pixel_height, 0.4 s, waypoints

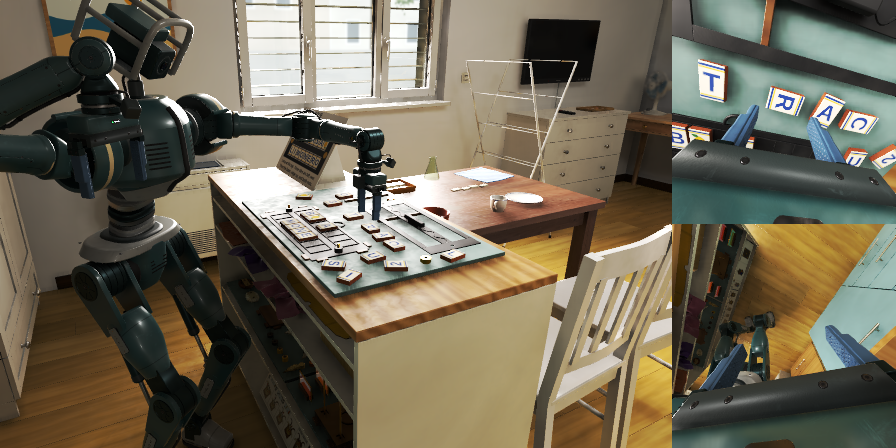R -391 225 807, 0 100 0, -37 0 -93, 110. L 92 452 1286, 0 100 -1, 46 0 -89, 68. Base. Camera 522, 0 36 93, 100 0 0

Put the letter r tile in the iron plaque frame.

R115181297 L370215056500510500500
